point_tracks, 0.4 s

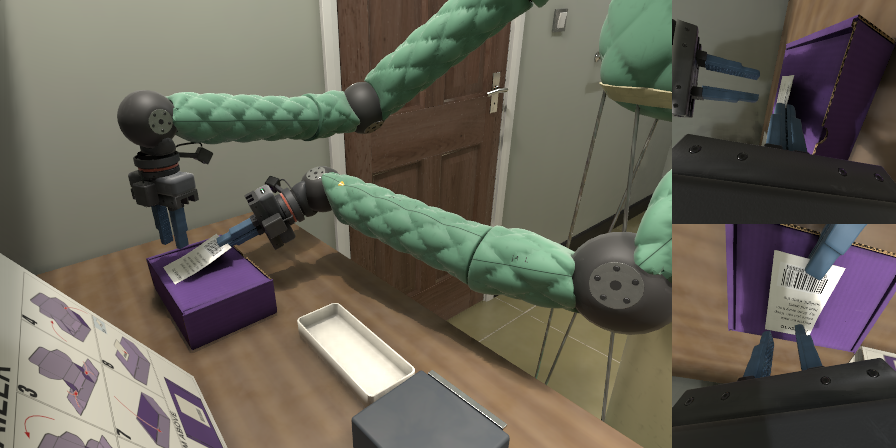R -287 26 749, 4 91 40, 87 17 -46, 29. L -207 34 788, -87 48 -12, 34 75 57, 0. Base. Camera 451, -6 -91 -42
0: (159.1, 172.2, 0.700)
1: (163.6, 235.0, 0.760)
2: (182.6, 240.1, 0.737)
10: (280.9, 210.2, 0.802)
11: (226.7, 245.0, 0.794)
12: (221.4, 237.1, 0.782)
base: (0.000, 0.000, 0.000)

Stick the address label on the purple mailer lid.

0: (159.7, 173.6, 0.699)
1: (164.2, 236.5, 0.758)
2: (183.2, 241.6, 0.736)
10: (281.1, 210.0, 0.804)
11: (226.9, 244.7, 0.795)
12: (221.7, 236.9, 0.784)
